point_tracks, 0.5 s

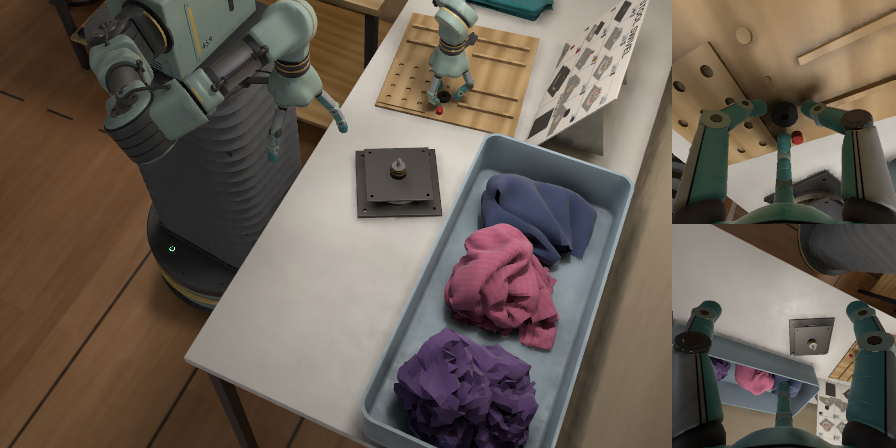R -69 -182 1311, 2 55 84, 54 -71 46, 142, tips 0 -82 147, 71 41 147, -71 41 147. L 269 -325 1763, 2 55 84, 97 18 -14, 45, tips 0 30 146, 26 -15 147, -26 -15 146. Base. Camera 2110, -2 -55 -83
0: (293.0, 77.7, 1.211)
1: (272.1, 153.8, 1.275)
2: (321.3, 96.8, 1.348)
3: (0.000, -0.082, 0.147)
4: (0.071, 0.041, 0.147)
5: (-0.071, 0.041, 0.147)
10: (449.0, 56.0, 1.663)
11: (456.4, 94.1, 1.759)
12: (430.4, 90.1, 1.767)
13: (0.000, 0.030, 0.146)
14: (0.026, -0.015, 0.147)
15: (-0.026, -0.015, 0.146)
base: (0.000, 0.000, 0.000)

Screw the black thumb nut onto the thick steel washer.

0: (292.9, 77.6, 1.211)
1: (272.2, 153.8, 1.275)
2: (321.4, 96.7, 1.348)
10: (448.7, 58.7, 1.670)
11: (455.9, 96.5, 1.766)
12: (430.5, 92.6, 1.775)
13: (0.000, 0.028, 0.146)
14: (0.024, -0.014, 0.147)
15: (-0.024, -0.014, 0.146)
